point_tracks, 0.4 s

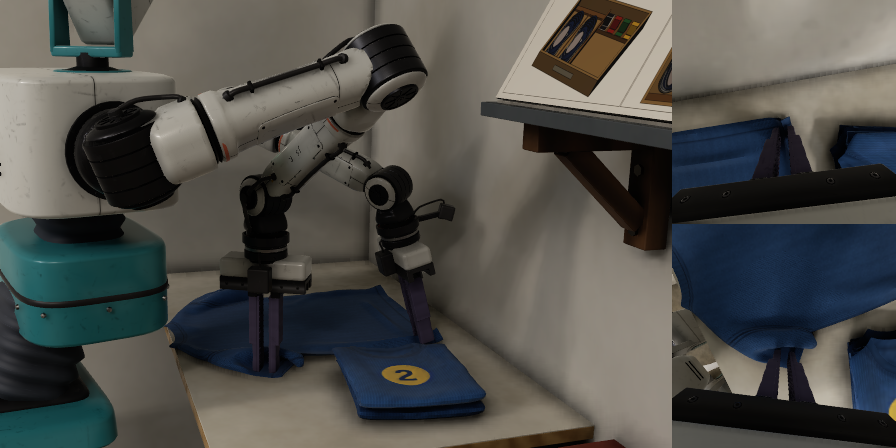R -106 210 1258, -2 98 21, 98 5 -17, 13. L 146 183 1396, 24 93 28, 28 21 -94, 14. Base. Camera 489, 2 -98 -21
0: (265.0, 285.3, 1.232)
1: (254.6, 360.4, 1.261)
2: (275.7, 362.2, 1.255)
10: (406.5, 266.3, 1.362)
11: (425.9, 334.9, 1.380)
12: (418.3, 328.3, 1.411)
base: (0.000, 0.000, 0.000)

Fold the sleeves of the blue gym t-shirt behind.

0: (262.4, 286.8, 1.233)
1: (256.1, 362.1, 1.261)
2: (268.8, 363.2, 1.257)
10: (405.2, 268.2, 1.369)
11: (423.2, 335.8, 1.390)
12: (417.2, 330.5, 1.415)
